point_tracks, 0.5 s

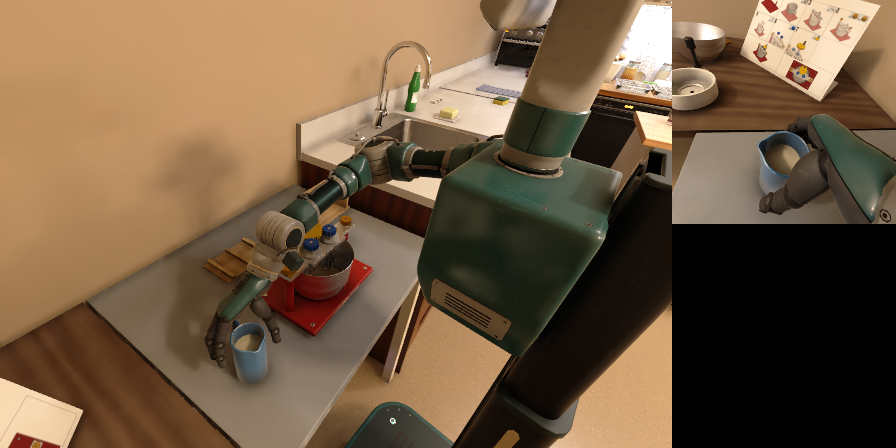R -162 230 607, 14 96 24, -86 23 -45, 88, tips 15 -5 124, 21 98 125, 4 98 125, -12 98 122, -28 99 105. Base. Camera 627, 7 -81 -58
0: (234.6, 287.7, 0.579)
1: (275.7, 335.5, 0.632)
2: (218.5, 358.9, 0.583)
3: (0.015, -0.005, 0.124)
4: (0.021, 0.098, 0.125)
5: (0.004, 0.098, 0.125)
6: (-0.012, 0.098, 0.122)
7: (-0.028, 0.099, 0.105)
base: (0.000, 0.000, 0.000)

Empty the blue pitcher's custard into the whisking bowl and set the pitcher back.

0: (234.7, 287.8, 0.579)
1: (272.0, 337.0, 0.628)
2: (222.8, 357.2, 0.587)
3: (0.015, 0.004, 0.124)
4: (0.021, 0.090, 0.126)
5: (0.004, 0.091, 0.125)
6: (-0.012, 0.091, 0.122)
7: (-0.028, 0.093, 0.108)
